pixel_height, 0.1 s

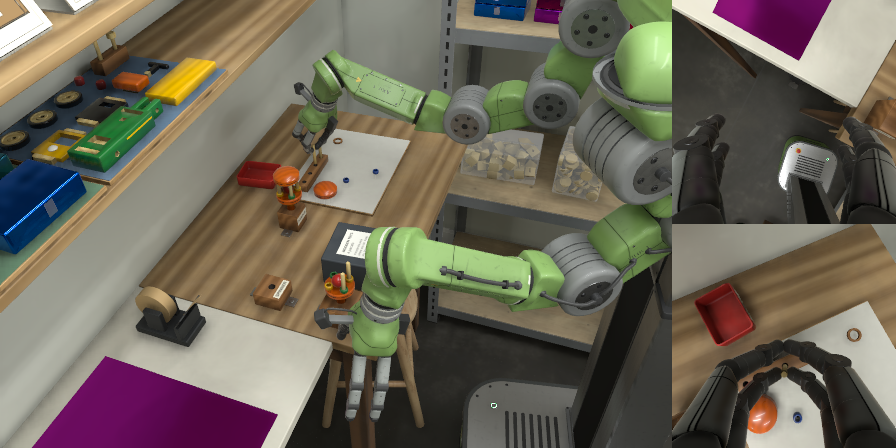R -126 884 1305, -30 91 30, 71 0 71, 0, tips 18 -7 146, 18 7 146, -18 10 147, -18 -10 148. L -22 828 578, -26 97 -2, -8 0 100, 126, tips 18 74 147, 18 -74 147, -18 -74 147, -18 74 147. Base. Camera 979, -4 66 75, 100 7 0

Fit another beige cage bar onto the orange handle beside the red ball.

R311137111500500500501t500502499i500497499m500492497r500508497 L356370151 B500500500
